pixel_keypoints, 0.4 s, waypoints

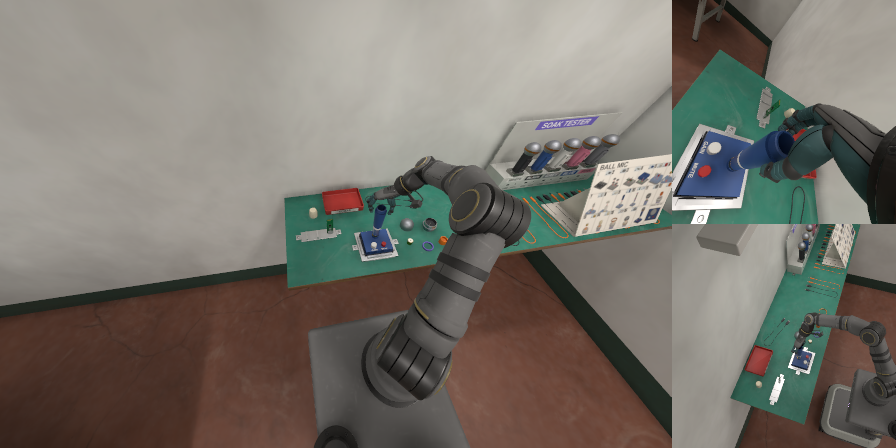R 159 -48 797, 1 63 78, -96 -21 18, 49, tips 13 8 105, 20 70 105, 5 70 106. Base. Camera 1557, 0 -63 -78

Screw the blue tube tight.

R550441500553474519534484481t500500500i500500500m500501500 B500500500
